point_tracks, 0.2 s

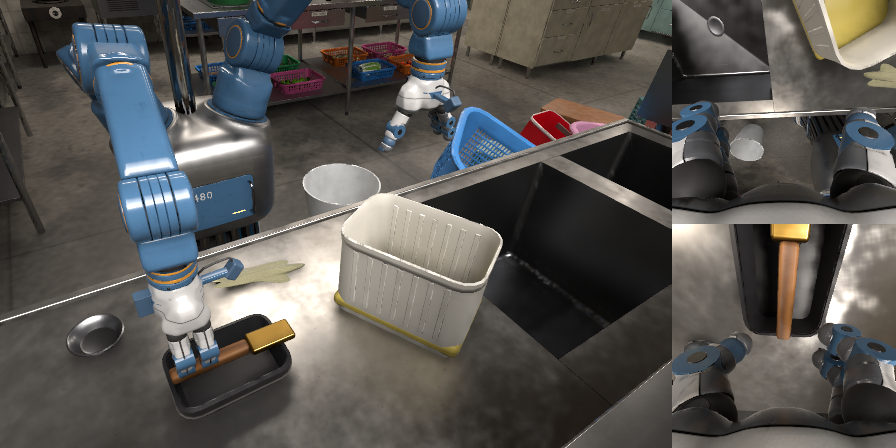R -208 155 602, -7 80 59, 52 54 -66, 60, tips 0 -42 116, 15 41 117, -15 41 117. L 156 -172 839, -4 80 60, -85 28 -44, 115, tips 0 72 116, 15 -71 117, -15 -71 117. Camera 623, 4 -80 -60
0: (171.5, 271.2, 0.531)
1: (176.8, 315.3, 0.628)
2: (193.8, 356.1, 0.575)
3: (0.000, -0.042, 0.116)
4: (0.015, 0.041, 0.117)
5: (-0.015, 0.041, 0.117)
10: (426.3, 71.6, 0.767)
11: (387.9, 141.0, 0.809)
12: (441.7, 127.6, 0.868)
13: (0.000, 0.072, 0.116)
14: (0.015, -0.071, 0.117)
15: (-0.015, -0.071, 0.117)

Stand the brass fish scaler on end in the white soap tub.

0: (172.0, 276.2, 0.537)
1: (178.4, 321.5, 0.631)
2: (193.1, 357.7, 0.584)
3: (0.000, -0.037, 0.116)
4: (0.015, 0.036, 0.117)
5: (-0.015, 0.036, 0.117)
10: (426.3, 71.5, 0.767)
11: (387.9, 141.0, 0.809)
12: (441.7, 127.5, 0.868)
